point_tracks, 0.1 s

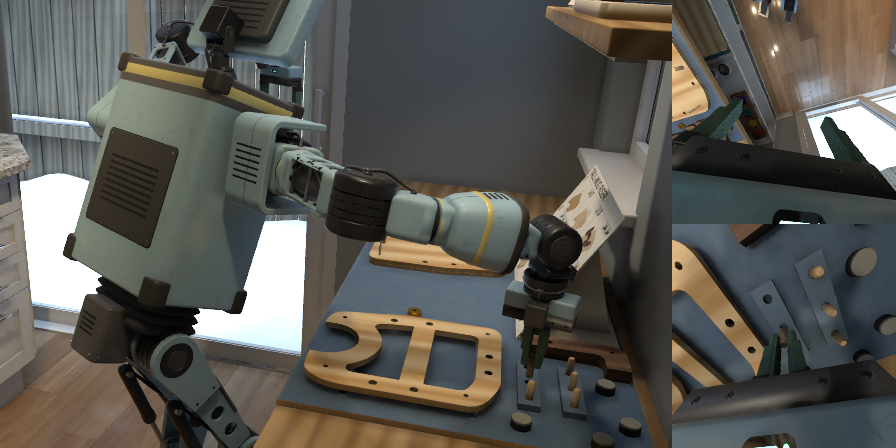R 326 223 1144, -6 94 33, 88 20 -43, 10. L -149 -298 1827, -5 94 33, -73 -26 63, 110. Base. Camera 638, 5 -94 -33
0: (542.5, 291.7, 1.105)
1: (522.2, 354.8, 1.151)
2: (540.4, 360.0, 1.138)
10: (279.9, 64.2, 1.788)
11: (262.5, 106.6, 1.868)
12: (295.7, 114.3, 1.786)
base: (0.000, 0.000, 0.000)

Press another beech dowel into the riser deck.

0: (544.3, 261.1, 1.102)
1: (526.9, 326.5, 1.146)
2: (539.0, 329.7, 1.138)
10: (279.8, 64.3, 1.788)
11: (262.4, 106.7, 1.868)
12: (295.6, 114.4, 1.786)
